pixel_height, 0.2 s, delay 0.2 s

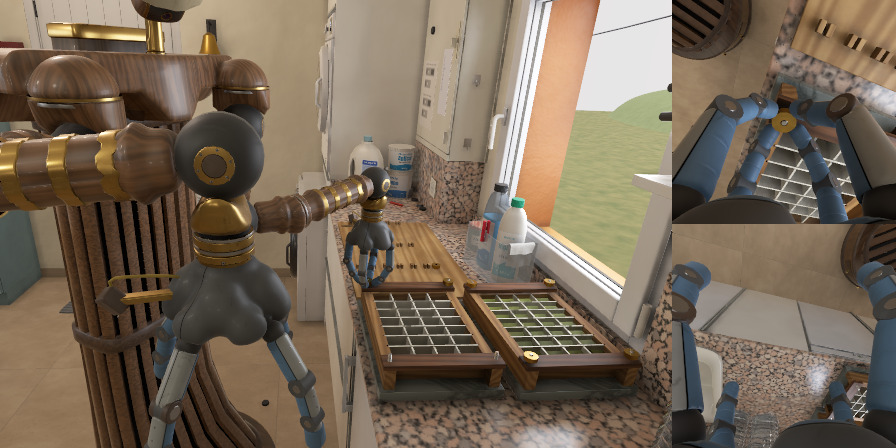R -105 374 411, 0 100 0, 45 0 89, 195, tips 0 -110 179, 109 0 179, 0 109 179, -109 0 179. L 113 585 1124, 0 100 0, 33 0 94, 26, tips 0 23 179, 23 0 179, 0 -22 179, -23 1 179. Base. Camera 697, 1 35 94, 100 -4 0

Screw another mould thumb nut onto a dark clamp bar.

R231396323500500500500r500500500 L366278112500452500506t500504500i503500500m500496500r496500500 B500500500
